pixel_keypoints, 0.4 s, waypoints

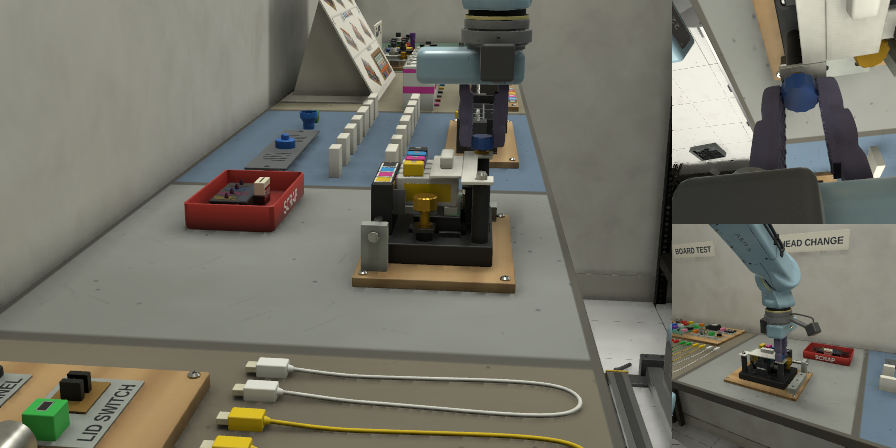R 159 -91 995, 1 96 27, -99 -2 10, 21. Base. Camera 1141, -1 -96 -27

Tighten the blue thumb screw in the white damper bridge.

R657187493663371484641364503 B500500500
